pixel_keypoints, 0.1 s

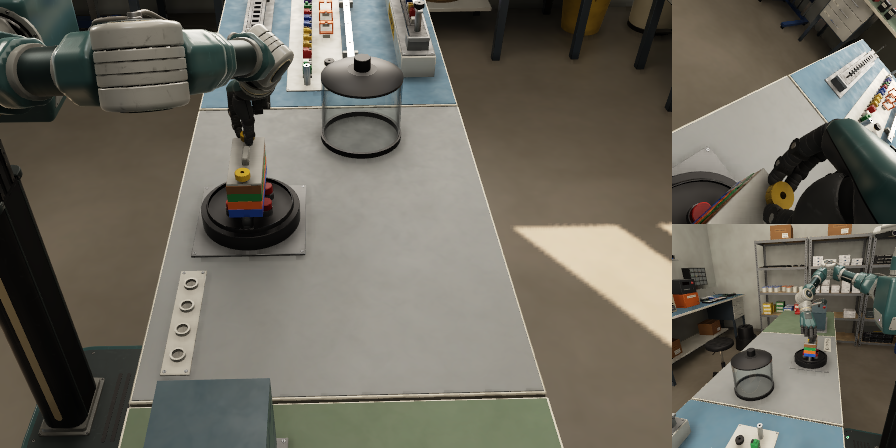R -160 -161 1243, 1 77 64, -37 -59 72, 15, tips 15 32 124, 24 60 125, 6 63 124, -10 43 56, -22 42 51. Base. Camera 832, 0 -76 -65

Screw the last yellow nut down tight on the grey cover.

R404273500410368505411359497t502517495i499492497m500493497r500500500l500500500 B500500500
